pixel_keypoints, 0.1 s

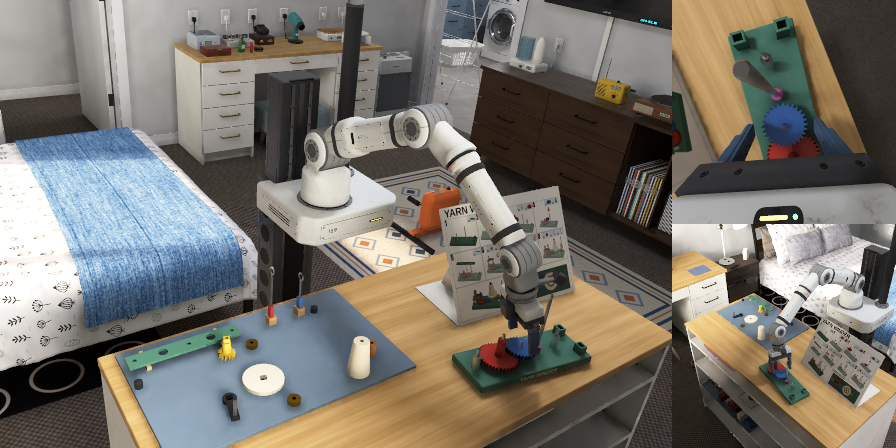R 429 258 1440, 18 84 52, 24 47 -85, 84. Base. Camera 1811, 8 -88 -47

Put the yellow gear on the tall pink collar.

R677581483669624483690663486 B500500500
